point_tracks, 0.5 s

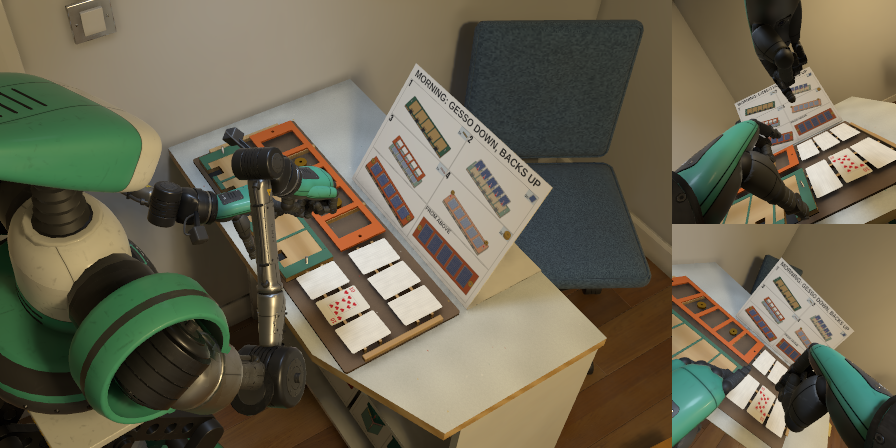R -48 -18 1460, -1 67 74, 78 -46 42, 0, tips 21 44 80, 17 47 124, 6 44 74, -10 40 66, -23 39 59. L -111 17 1542, 51 57 64, -76 65 3, 72, tips 15 12 123, 15 -106 124, 6 -43 74, -10 -40 66, -21 -39 60. Base. Camera 2099, 1 -67 -74
0: (306.5, 163.5, 1.371)
1: (303.0, 215.3, 1.456)
2: (312.0, 210.1, 1.465)
3: (0.021, 0.044, 0.080)
4: (0.017, 0.047, 0.124)
5: (0.006, 0.044, 0.074)
6: (-0.010, 0.040, 0.066)
7: (-0.023, 0.039, 0.059)
10: (237.6, 193.8, 1.465)
11: (256.7, 248.0, 1.544)
12: (294.1, 216.0, 1.541)
13: (0.015, 0.012, 0.123)
14: (0.015, -0.106, 0.124)
15: (0.006, -0.043, 0.074)
16: (-0.010, -0.040, 0.066)
17: (-0.021, -0.039, 0.060)
base: (0.000, 0.000, 0.000)

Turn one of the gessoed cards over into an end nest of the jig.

0: (314.4, 176.1, 1.381)
1: (307.1, 221.1, 1.474)
2: (315.8, 215.5, 1.482)
3: (0.022, 0.044, 0.081)
4: (0.017, 0.048, 0.125)
7: (-0.022, 0.038, 0.059)
10: (238.6, 202.6, 1.471)
11: (261.7, 252.9, 1.549)
12: (291.3, 227.5, 1.547)
13: (0.015, -0.001, 0.124)
14: (0.015, -0.091, 0.125)
16: (-0.010, -0.040, 0.067)
17: (-0.022, -0.039, 0.059)
